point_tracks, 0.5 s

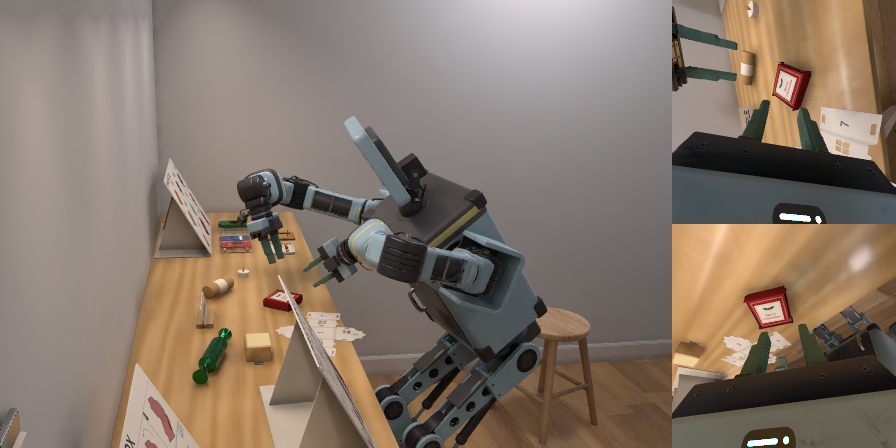R -174 96 2022, 31 94 11, 41 -23 88, 40. L -65 145 1948, -72 49 49, 55 83 -4, 40. Base. Camera 789, 3 -96 -28
0: (261.5, 217.0, 2.010)
1: (269.8, 259.1, 1.996)
2: (279.8, 253.4, 2.049)
10: (342.8, 254.8, 1.889)
11: (317.6, 284.0, 1.947)
12: (305.9, 266.1, 1.949)
base: (0.000, 0.000, 0.000)

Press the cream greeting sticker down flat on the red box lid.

0: (260.8, 215.4, 2.012)
1: (269.0, 257.3, 1.998)
2: (279.1, 251.7, 2.051)
10: (342.9, 254.7, 1.889)
11: (317.7, 283.9, 1.947)
12: (306.0, 266.1, 1.949)
